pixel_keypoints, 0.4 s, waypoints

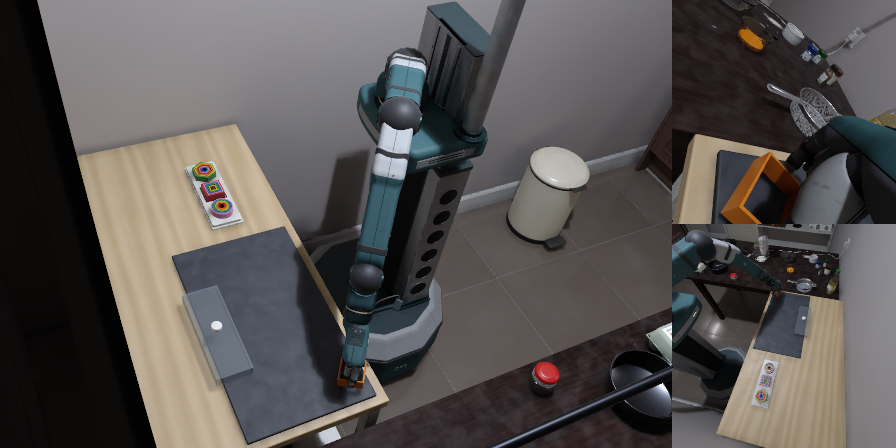R 38 340 1657, -11 68 73, -18 71 -69, 38, tips 15 9 125, 15 80 126, 6 44 69. Base. Camera 2287, 12 -67 -73

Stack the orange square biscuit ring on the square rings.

R513624506499655502499679509t500504500i500496500m500500500 B500500500
